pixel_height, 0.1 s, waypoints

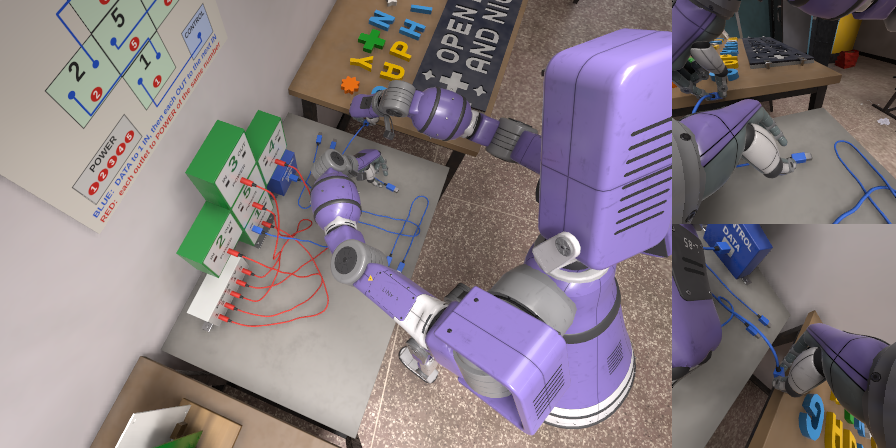R 84 995 703, 21 93 29, -93 10 35, 2, tips 17 34 124, 17 58 126, 7 45 63, -10 43 56. L 127 1041 540, 50 84 -21, -41 1 -91, 13, tips 15 -27 124, 15 -66 125, 7 -43 74, -10 -40 66. Base. Camera 1094, -1 93 36, 100 1 0

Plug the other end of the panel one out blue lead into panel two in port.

R366120100499499500498t502520492i502481492m500500500r500501500 L382176054500500500501t500500500i500499500m500500500r500499499 B500500500
